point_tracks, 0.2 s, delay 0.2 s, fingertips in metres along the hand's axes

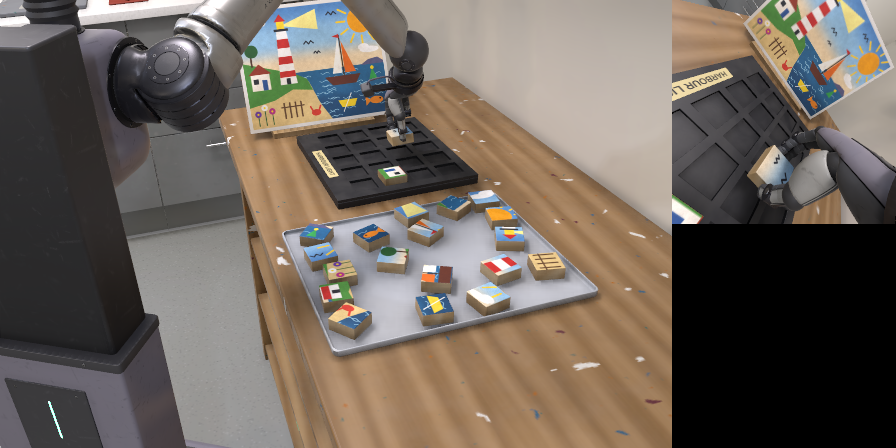R 125 -184 1358, 16 89 44, -18 -41 89, 39, tips 13 13 105, 20 65 105, 5 65 105, -8 36 47. Base. Camera 610, -5 -86 -51
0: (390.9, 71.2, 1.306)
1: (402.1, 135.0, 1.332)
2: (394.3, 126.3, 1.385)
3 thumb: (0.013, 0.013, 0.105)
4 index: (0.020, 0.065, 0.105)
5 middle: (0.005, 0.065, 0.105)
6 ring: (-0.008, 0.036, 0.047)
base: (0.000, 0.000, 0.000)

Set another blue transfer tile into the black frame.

0: (389.7, 70.6, 1.338)
1: (401.5, 131.3, 1.372)
2: (393.8, 125.5, 1.411)
3 thumb: (0.014, 0.026, 0.103)
4 index: (0.019, 0.058, 0.104)
5 middle: (0.005, 0.059, 0.104)
